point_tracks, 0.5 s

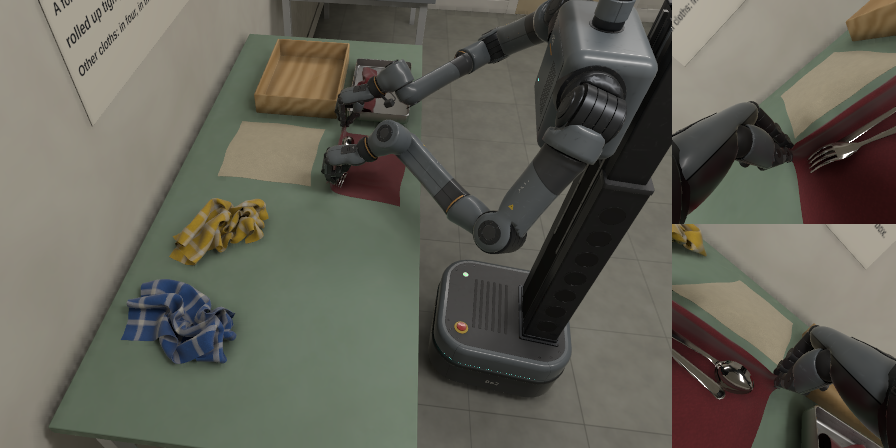R 27 -316 1540, -23 64 73, -96 -26 -8, 0, tips 16 38 125, 24 50 125, 6 48 125, -14 43 56. L -8 -130 1366, -24 64 73, 96 26 9, 0, tips 16 -41 124, 24 -54 126, 6 -42 122, -14 -43 56. Base. Camera 963, 1 -68 -73
0: (353.8, 88.1, 1.452)
1: (346.7, 121.5, 1.541)
2: (340.5, 119.7, 1.540)
3: (0.016, 0.038, 0.125)
4: (0.024, 0.050, 0.125)
5: (0.006, 0.048, 0.125)
6: (-0.014, 0.043, 0.056)
10: (343.1, 142.5, 1.278)
11: (335.5, 176.6, 1.367)
12: (328.4, 174.6, 1.365)
13: (0.016, -0.041, 0.124)
14: (0.024, -0.054, 0.126)
15: (0.006, -0.042, 0.122)
16: (-0.014, -0.043, 0.056)
base: (0.000, 0.000, 0.000)

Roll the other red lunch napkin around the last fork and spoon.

0: (363.5, 89.6, 1.451)
1: (352.1, 122.0, 1.539)
2: (346.0, 119.7, 1.536)
3: (0.020, 0.070, 0.111)
4: (0.023, 0.034, 0.118)
5: (0.006, 0.035, 0.117)
6: (-0.013, 0.043, 0.056)
10: (353.9, 144.2, 1.277)
11: (341.5, 177.2, 1.365)
12: (334.7, 174.8, 1.362)
13: (0.020, -0.069, 0.112)
14: (0.023, -0.036, 0.118)
15: (0.006, -0.035, 0.117)
16: (-0.013, -0.042, 0.056)
